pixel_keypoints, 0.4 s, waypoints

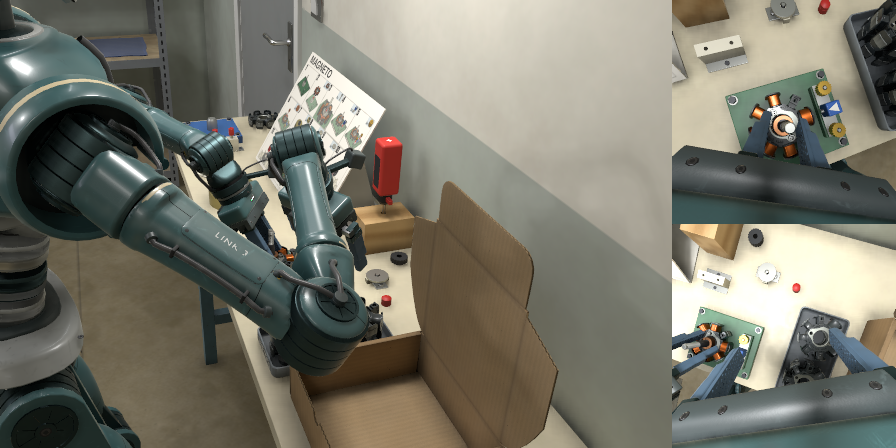R -8 38 1097, 21 68 71, 76 34 -55, 110. L -119 50 1254, 46 81 36, -18 48 -86, 33. Base. Camera 720, 3 -87 -49

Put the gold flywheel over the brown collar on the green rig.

R476455500464513500526557500 L399449495430540497436521493 B500500499
